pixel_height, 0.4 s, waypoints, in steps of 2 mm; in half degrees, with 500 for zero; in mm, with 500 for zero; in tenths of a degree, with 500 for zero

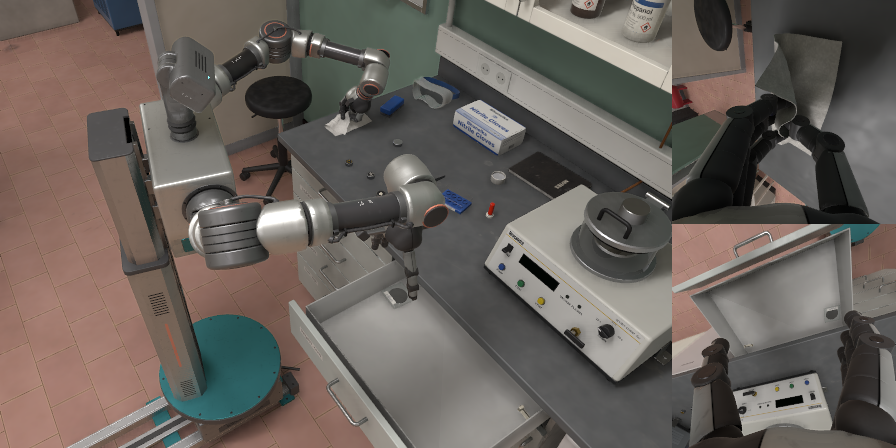R 135 898 788, 0 100 0, -32 0 95, 126, tips 0 -75 145, 23 74 147, 0 74 147, -23 74 147. L 51 1110 1666, -31 84 45, 47 55 -69, 0, tips 0 5 146, 23 1 145, 0 -10 150, -23 2 145. Base. Camera 2056, 0 70 71, 100 -1 0

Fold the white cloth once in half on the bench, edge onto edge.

R397265579500500500500 L351119465486500490500t500493496i500500500m500511495r500500499 B500500500
